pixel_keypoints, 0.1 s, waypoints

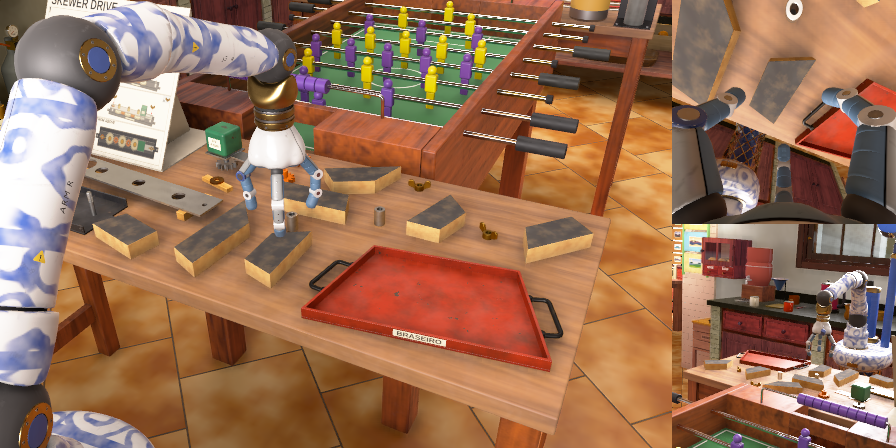R -89 -22 1010, 1 85 52, 89 23 -40, 95, tips 0 -56 146, 48 28 146, -48 28 146. Base. Camera 627, -1 -84 -54

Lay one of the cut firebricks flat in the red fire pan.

R440424526416508524474533525t500499501i501501501m499501501
